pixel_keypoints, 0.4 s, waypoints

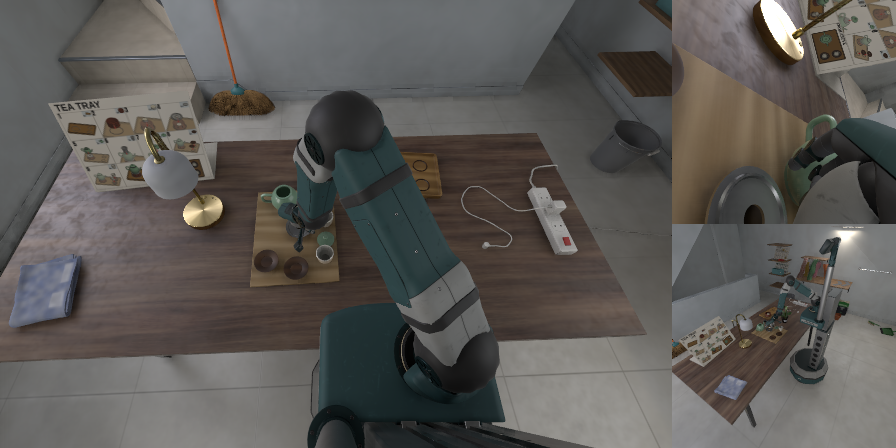R -125 -6 923, 15 29 94, -82 -49 28, 72, tips 15 -12 123, 15 106 123, 7 44 74. Base. Head 0 60. Camera 848, 0 -50 -87

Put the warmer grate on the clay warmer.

R450483521474512517450489520t500500500m500500499 B500500500 E503499
